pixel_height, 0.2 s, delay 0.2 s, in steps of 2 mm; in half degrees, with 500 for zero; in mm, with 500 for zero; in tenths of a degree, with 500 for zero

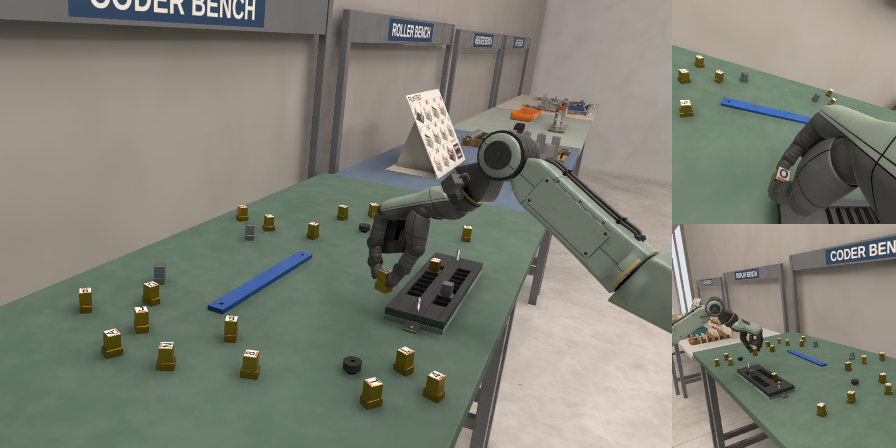R 116 372 925, -21 97 -13, -68 -5 73, 3, tips 20 41 148, 22 73 150, 8 54 76, -14 52 68. Base. Camera 1323, 3 31 95, 100 -9 0

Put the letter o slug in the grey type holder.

R410259475500474500497t502510497i501490497m500500501r500500500
